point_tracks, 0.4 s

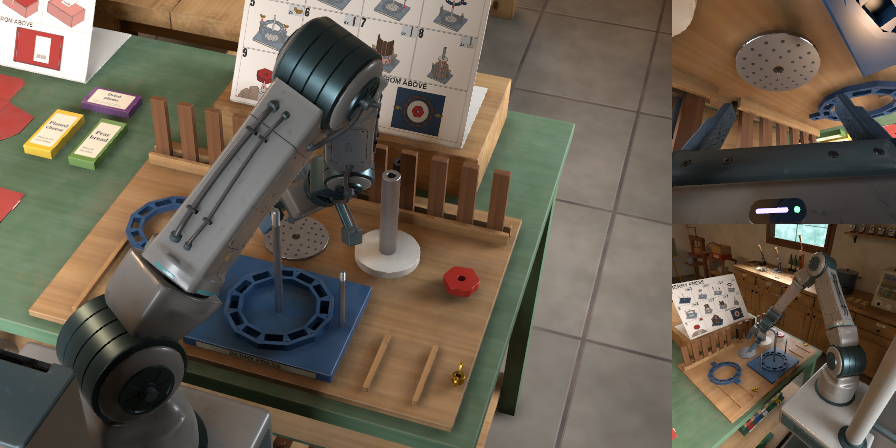R -61 -20 1699, -35 29 89, -81 38 -44, 110. Base. Camera 1186, 1 -75 -66
0: (322.3, 186.1, 1.592)
1: (330.0, 195.1, 1.727)
2: (261.5, 226.1, 1.670)
base: (0.000, 0.000, 0.000)

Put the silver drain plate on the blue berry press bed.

0: (326.2, 197.6, 1.622)
1: (327.0, 201.2, 1.758)
2: (263.4, 235.7, 1.696)
